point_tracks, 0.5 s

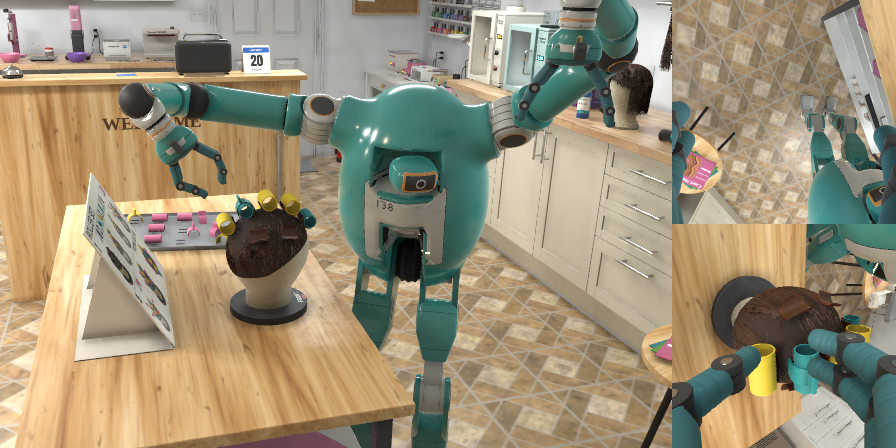R -273 -86 1520, 57 71 41, 76 -64 4, 33, tips 0 -26 146, 12 25 146, -12 24 147. L 402 -191 1224, -2 94 34, -97 -9 21, 126, tips 0 75 145, 12 -74 147, -12 -74 147. Base. Camera 722, 2 -94 -34
0: (173.2, 141.6, 1.471)
1: (200.5, 191.2, 1.519)
2: (219.4, 175.5, 1.521)
3: (0.000, -0.026, 0.146)
4: (0.012, 0.025, 0.146)
5: (-0.012, 0.024, 0.147)
10: (573.3, 43.8, 1.183)
11: (521.4, 111.6, 1.239)
12: (608.1, 116.6, 1.209)
13: (0.000, 0.075, 0.145)
14: (0.012, -0.074, 0.147)
15: (-0.012, -0.074, 0.147)
base: (0.000, 0.000, 0.000)

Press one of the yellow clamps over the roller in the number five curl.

0: (145.0, 152.8, 1.595)
1: (175.3, 197.8, 1.622)
2: (191.7, 181.5, 1.625)
5: (-0.012, 0.025, 0.147)
10: (573.2, 43.8, 1.184)
11: (521.3, 111.6, 1.239)
12: (608.1, 116.5, 1.209)
